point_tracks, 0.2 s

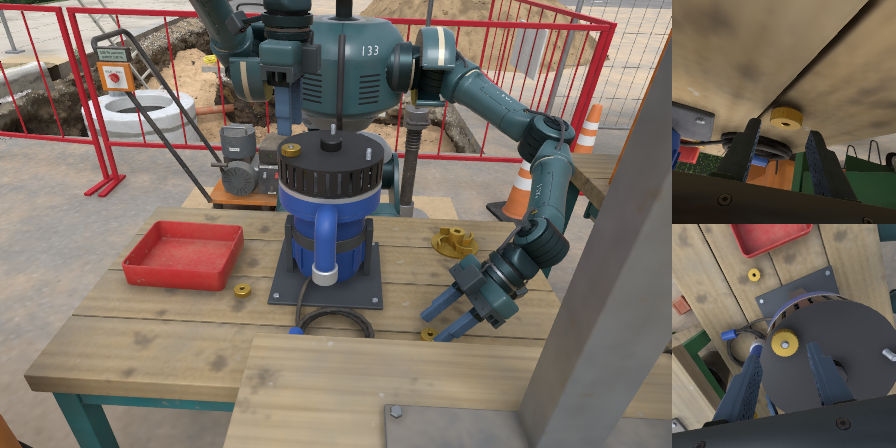R -71 -158 660, -4 85 53, 21 -52 83, 44. L 163 167 697, -71 66 24, 22 53 -82, 44. Base. Camera 1260, 3 -85 -53
0: (287.0, 36.9, 0.596)
1: (282.6, 127.4, 0.634)
2: (294.8, 114.3, 0.687)
10: (493.3, 278.8, 0.669)
11: (443.0, 340.1, 0.671)
12: (426.9, 311.6, 0.724)
base: (0.000, 0.000, 0.000)

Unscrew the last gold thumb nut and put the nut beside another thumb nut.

0: (287.1, 36.7, 0.596)
1: (282.6, 127.2, 0.634)
2: (294.9, 114.1, 0.687)
10: (501.4, 264.6, 0.655)
11: (450.3, 327.3, 0.659)
12: (433.5, 299.3, 0.711)
